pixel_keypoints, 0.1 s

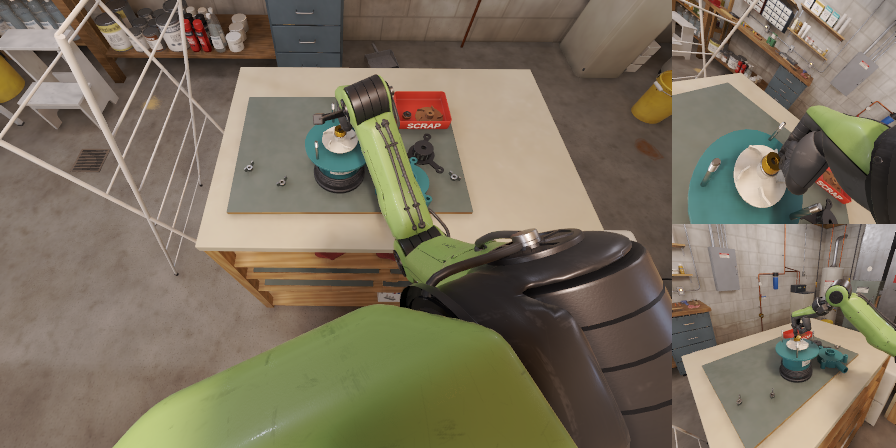R 19 -242 692, -2 31 95, -12 -95 30, 0, tips 21 44 80, 17 51 125, 6 43 74, -10 40 66. Base. Head -24 63. Camera 694, 0 -45 -89

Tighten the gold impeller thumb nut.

R512306485508367487507356487t500500501i500497500m500500500r500500499 B500500499
